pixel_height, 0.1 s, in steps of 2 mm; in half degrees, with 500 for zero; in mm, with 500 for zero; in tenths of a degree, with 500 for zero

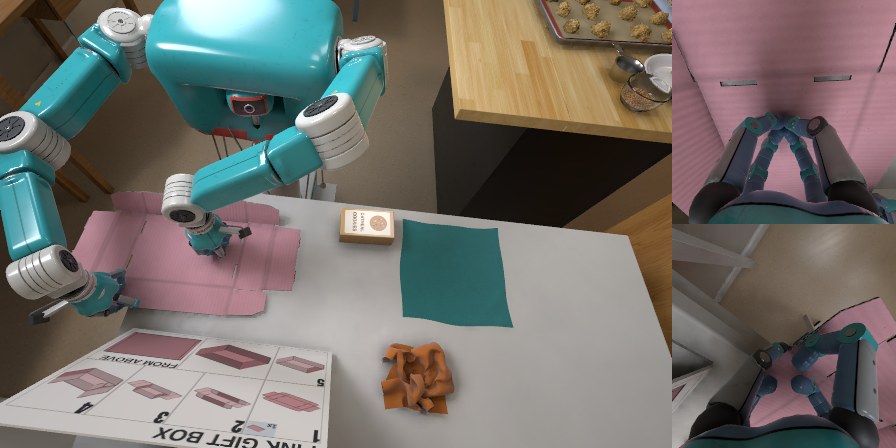R -442 732 174, 1 100 0, 13 0 99, 8, tips 0 -1 124, 19 0 91, 0 20 91, -19 0 91. L -244 713 303, 0 100 -1, 61 -1 -79, 3, tips 0 8 123, 8 0 123, 0 -8 123, -8 0 123. Base. Camera 1488, 4 88 47, 100 -5 0

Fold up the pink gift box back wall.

R116302382500500500498t500502499i500500501m500500500r500500501 L219249380501500499501t500499500i502500501m500499501r499500501 B500500500
